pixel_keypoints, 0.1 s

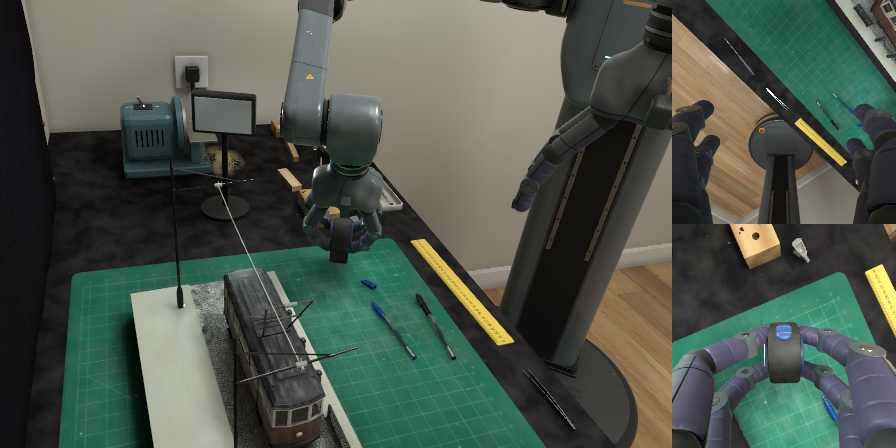R 9 19 1009, -6 59 80, 99 10 0, 25, tips 22 -22 175, 22 22 175, -22 22 175, -22 -22 175. L 294 -12 617, -9 85 52, -89 -30 33, 151, tips 22 88 176, 22 -88 176, -22 -88 176, -22 88 176. Camera 625, 9 -85 -52

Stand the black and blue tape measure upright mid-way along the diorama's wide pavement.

R510447495495512495512513496t500532484i500454473m500454475r500544476 L811325500
